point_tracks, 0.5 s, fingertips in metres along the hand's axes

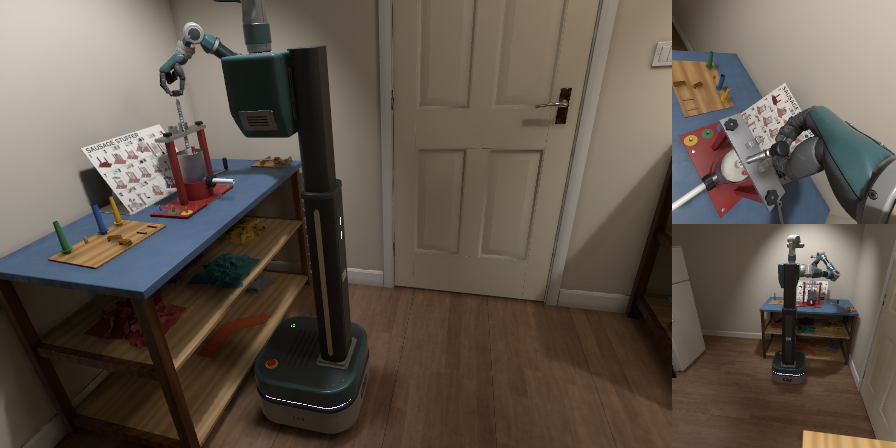R -605 -497 1514, 6 90 44, -97 15 -18, 17, tips 15 29 124, 24 62 125, 7 61 125, -10 43 56, -22 42 51. Base. Camera 1349, -7 -90 -43
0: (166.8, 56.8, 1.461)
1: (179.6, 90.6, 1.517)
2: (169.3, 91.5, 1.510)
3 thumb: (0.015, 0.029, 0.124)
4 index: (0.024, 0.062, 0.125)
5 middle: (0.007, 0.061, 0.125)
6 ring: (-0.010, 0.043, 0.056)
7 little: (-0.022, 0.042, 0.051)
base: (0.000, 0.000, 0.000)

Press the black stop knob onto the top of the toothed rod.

0: (167.5, 60.0, 1.466)
1: (178.1, 93.9, 1.520)
2: (172.0, 94.4, 1.516)
3 thumb: (0.016, 0.044, 0.120)
4 index: (0.022, 0.054, 0.123)
5 middle: (0.006, 0.054, 0.122)
7 little: (-0.021, 0.041, 0.051)
